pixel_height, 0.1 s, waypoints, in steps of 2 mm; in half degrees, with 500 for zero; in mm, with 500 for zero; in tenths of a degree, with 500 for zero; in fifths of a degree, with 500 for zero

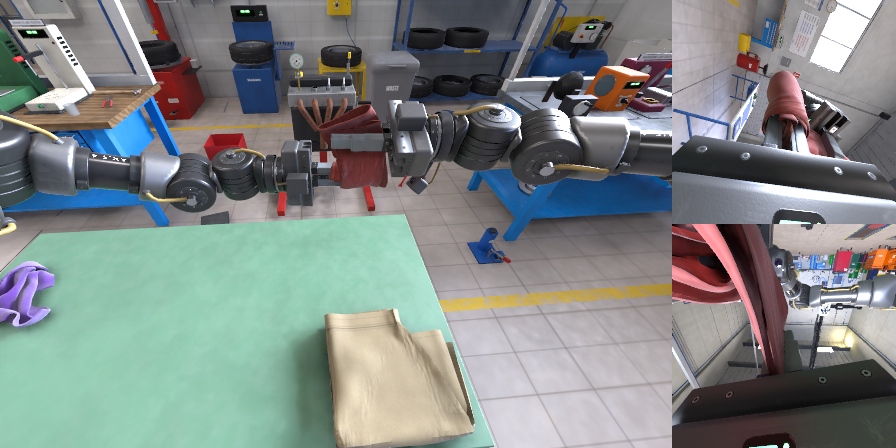R 5 174 351, -100 0 -1, 1 24 -97, 4. L 29 267 395, 100 0 0, 0 -99 11, 7. Base. Head 0 45. Camera 1508, 0 71 71, 100 0 0

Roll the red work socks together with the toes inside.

R338132668489500500496 L351174620500500500499 B500500500 E496501
